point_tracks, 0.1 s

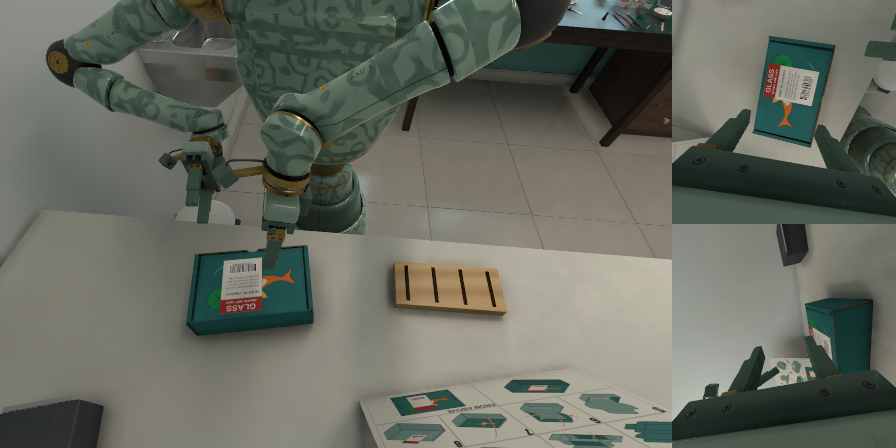R -263 -29 645, 8 88 -46, -6 47 88, 56. L -112 28 575, -28 72 63, -11 -68 73, 90. Base. Camera 682, 5 -58 -82
0: (203.1, 158.0, 0.700)
1: (190.6, 197.4, 0.611)
2: (202.7, 217.7, 0.679)
10: (282.5, 183.2, 0.499)
11: (270.3, 217.8, 0.614)
12: (268.3, 264.1, 0.535)
base: (0.000, 0.000, 0.000)

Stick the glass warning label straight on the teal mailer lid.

done
